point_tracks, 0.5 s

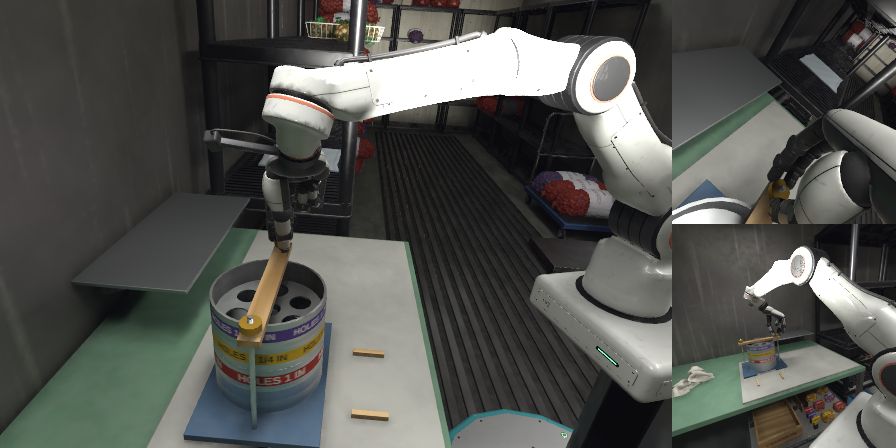R -98 22 738, -7 90 44, -12 -44 89, 17, tips 17 47 176, 36 83 178, 10 87 179, -14 61 79, -31 59 72. Base. Camera 571, 6 -90 -43
0: (281.6, 171.8, 0.685)
1: (280.7, 239.9, 0.722)
2: (280.7, 230.4, 0.754)
3: (0.017, 0.047, 0.176)
4: (0.036, 0.083, 0.178)
5: (0.010, 0.087, 0.179)
6: (-0.014, 0.061, 0.079)
7: (-0.031, 0.059, 0.072)
base: (0.000, 0.000, 0.000)

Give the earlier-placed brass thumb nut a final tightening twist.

0: (281.6, 172.0, 0.686)
1: (281.0, 238.2, 0.728)
2: (282.6, 232.6, 0.748)
3: (0.024, 0.058, 0.174)
4: (0.033, 0.075, 0.177)
5: (0.009, 0.080, 0.177)
7: (-0.030, 0.059, 0.073)
